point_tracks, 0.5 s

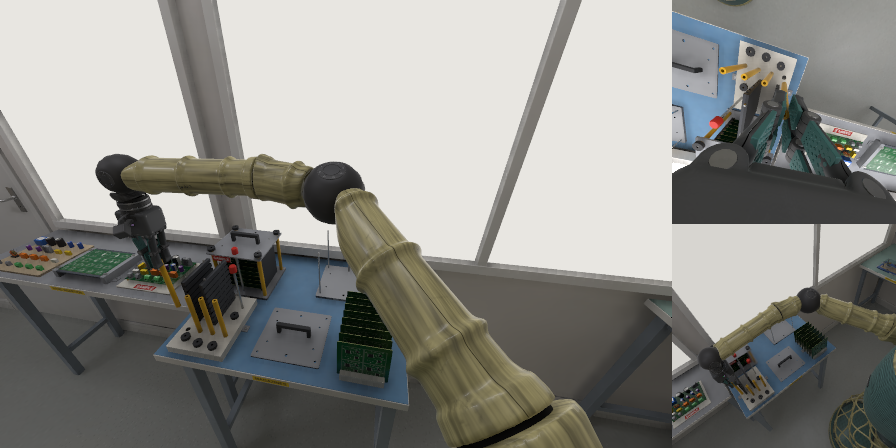R -473 92 665, 0 88 48, -98 -9 16, 7. Base. Camera 1554, 0 -88 -48
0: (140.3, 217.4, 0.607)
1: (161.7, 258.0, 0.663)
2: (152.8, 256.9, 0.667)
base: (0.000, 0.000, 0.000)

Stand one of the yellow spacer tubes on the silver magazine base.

0: (158.0, 173.4, 0.594)
1: (176.8, 218.6, 0.649)
2: (170.7, 217.5, 0.655)
